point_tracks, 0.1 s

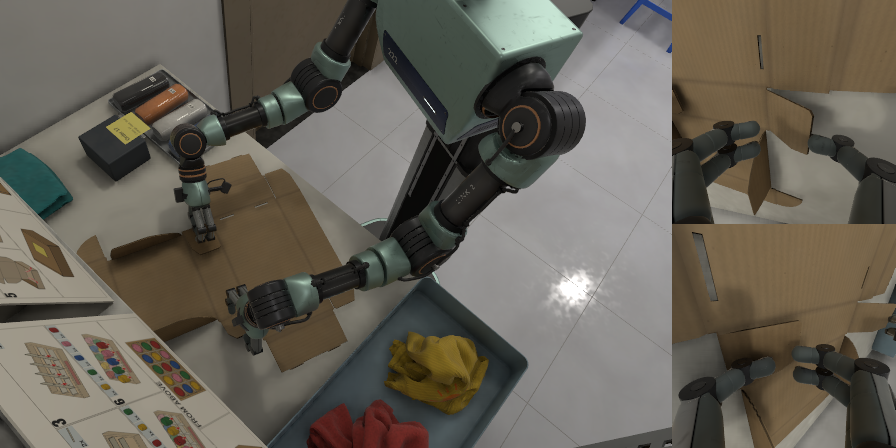R -317 36 1166, 3 93 37, 51 31 -80, 16, tips 0 -17 130, 12 15 131, -12 16 130. L -202 212 1048, -39 31 87, 36 92 -17, 46, tips 0 32 129, 12 -31 131, -12 -31 131. Base. Camera 1080, 12 -50 -86
0: (194.2, 189.7, 1.122)
1: (198.7, 235.6, 1.181)
2: (203.2, 240.6, 1.152)
3: (0.000, -0.017, 0.130)
4: (0.012, 0.015, 0.131)
5: (-0.012, 0.016, 0.130)
10: (254.2, 313.7, 0.944)
11: (245.2, 337.2, 1.042)
12: (235.1, 307.8, 1.053)
13: (0.000, 0.032, 0.129)
14: (0.012, -0.031, 0.131)
15: (-0.012, -0.031, 0.131)
base: (0.000, 0.000, 0.000)

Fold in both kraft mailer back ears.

0: (194.9, 190.2, 1.131)
1: (199.6, 235.4, 1.192)
2: (204.8, 241.2, 1.158)
3: (0.000, -0.024, 0.133)
4: (0.012, 0.016, 0.131)
5: (-0.012, 0.016, 0.131)
10: (253.0, 310.4, 0.940)
11: (242.2, 329.8, 1.042)
12: (233.1, 301.8, 1.048)
13: (0.000, 0.029, 0.129)
